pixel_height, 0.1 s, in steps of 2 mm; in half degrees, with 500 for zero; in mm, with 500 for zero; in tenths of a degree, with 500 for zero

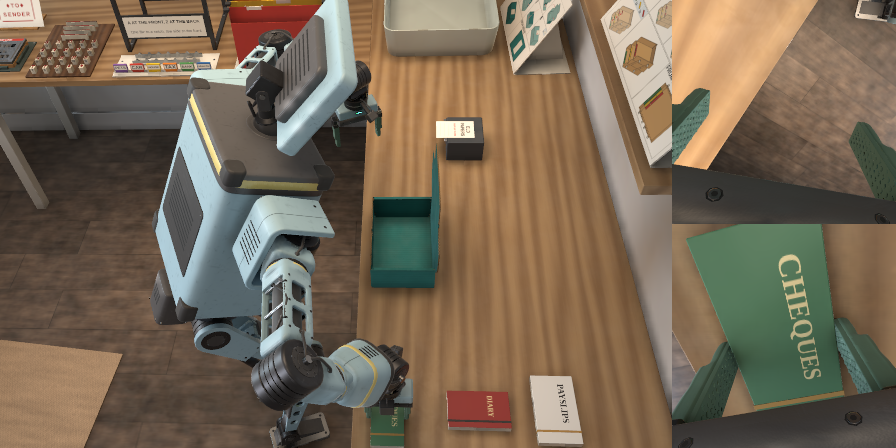R 18 1491 732, 0 100 0, 100 0 -6, 74. L -27 1333 1506, 1 100 1, -96 1 -30, 110. Base. Camera 2265, -5 75 66, 100 7 0

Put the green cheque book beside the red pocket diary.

R387411389500500500490 B500500500
